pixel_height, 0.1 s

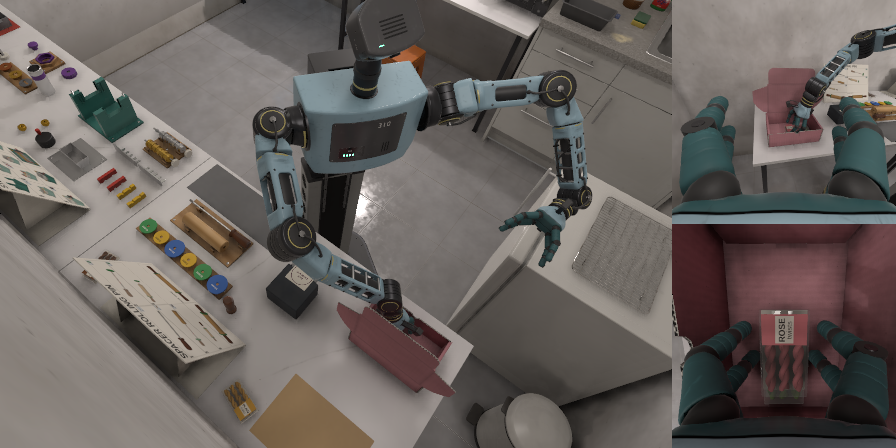R 267 1211 379, 27 94 -21, -61 0 -79, 67, tips 19 -41 131, 19 42 131, -19 36 131, -19 -36 131. L 564 915 550, -76 7 -65, -65 -5 76, 112, tips 19 66 131, 19 -66 131, -19 -66 131, -19 66 131. Base. Camera 1253, 6 84 54, 100 -7 0

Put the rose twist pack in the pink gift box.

R397337045500500500499t500500500i500500500m500505500r500495500 L525241338501501498500 B500500500
